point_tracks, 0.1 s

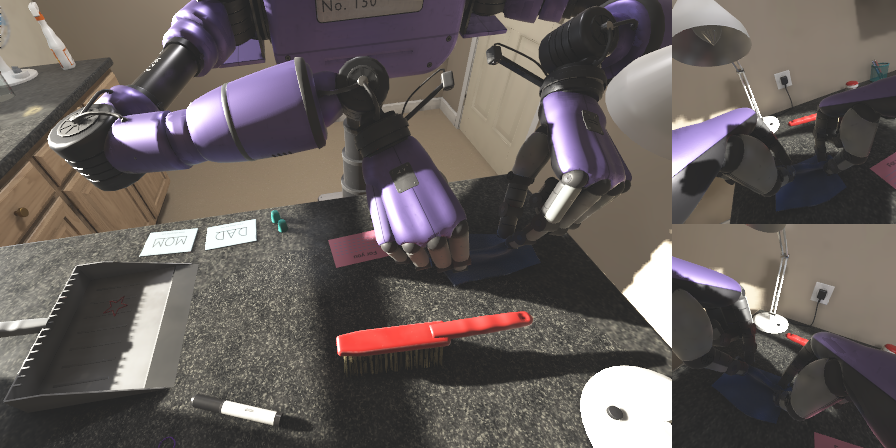R 215 60 613, 44 61 66, 13 68 -72, 0, tips 28 69 215, 29 98 217, 12 79 109, -18 75 98, -39 73 89. L 314 16 585, -29 80 53, -12 -58 81, 0, tips 28 -70 215, 29 -98 217, 11 -79 109, -17 -75 98, -38 -73 89. Camera 1423, -7 -71 -70
0: (435.0, 214.6, 0.534)
1: (448.3, 251.0, 0.620)
2: (452.4, 259.1, 0.605)
3: (0.028, 0.069, 0.215)
4: (0.029, 0.098, 0.217)
5: (0.012, 0.079, 0.109)
6: (-0.018, 0.075, 0.098)
7: (-0.039, 0.073, 0.089)
10: (554.7, 172.8, 0.522)
11: (508.3, 228.7, 0.593)
12: (514.5, 235.4, 0.577)
13: (0.028, -0.070, 0.215)
14: (0.029, -0.098, 0.217)
15: (0.011, -0.079, 0.109)
16: (-0.017, -0.075, 0.098)
17: (-0.038, -0.073, 0.089)

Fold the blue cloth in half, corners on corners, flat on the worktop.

0: (434.7, 216.4, 0.536)
1: (447.9, 252.4, 0.622)
2: (452.0, 260.5, 0.608)
3: (0.028, 0.079, 0.212)
4: (0.030, 0.089, 0.214)
5: (0.011, 0.079, 0.110)
6: (-0.017, 0.075, 0.097)
7: (-0.038, 0.073, 0.089)
10: (554.8, 173.1, 0.522)
11: (508.4, 228.9, 0.593)
12: (514.6, 235.6, 0.577)
13: (0.028, -0.078, 0.212)
14: (0.030, -0.088, 0.214)
16: (-0.018, -0.076, 0.098)
